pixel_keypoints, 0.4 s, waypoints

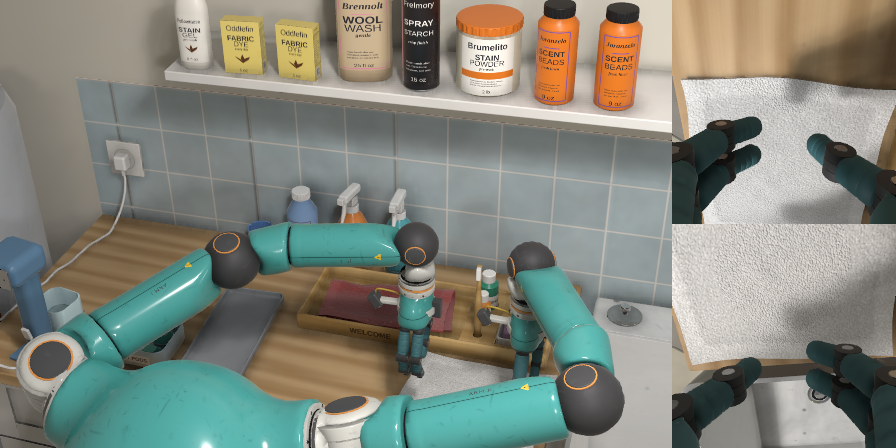R 313 261 1735, 5 85 53, 35 -51 79, 32, tips 0 -25 146, 12 24 147, -12 24 147. L 140 232 1789, 5 85 52, 35 -50 79, 33, tips 0 26 145, 12 -24 147, -12 -24 146. Base. Camera 1258, -5 -84 -54

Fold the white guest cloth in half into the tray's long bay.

R694677524688776522694744523t500500500i500500500m500500500 L583649526588715526579745524t500500500i500500500m500500500 B500500500
